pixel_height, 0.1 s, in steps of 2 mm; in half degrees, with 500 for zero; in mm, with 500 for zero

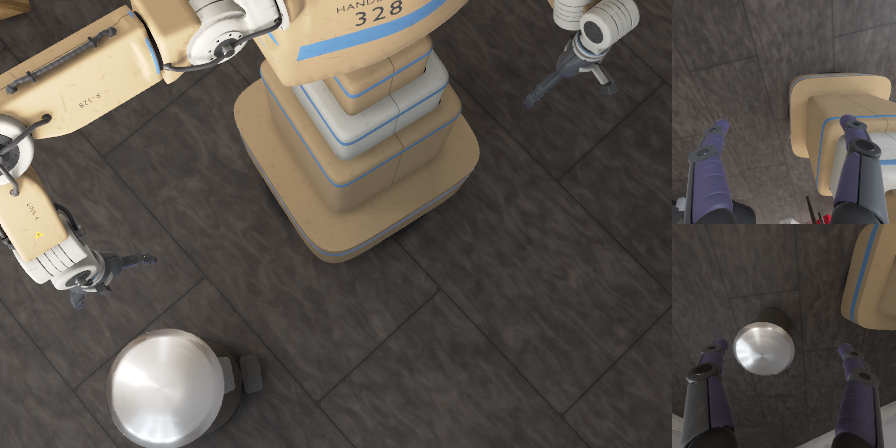R -382 1234 169, 0 100 0, 84 0 54, 126, tips 0 -74 146, 0 74 147. L 438 1234 551, 0 100 0, -84 0 -54, 126, tips 0 75 146, 0 -74 147. Camera 1875, 1 98 22, 100 -1 0

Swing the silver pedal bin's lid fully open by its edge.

R118282310500500500500 L556086310500500500500
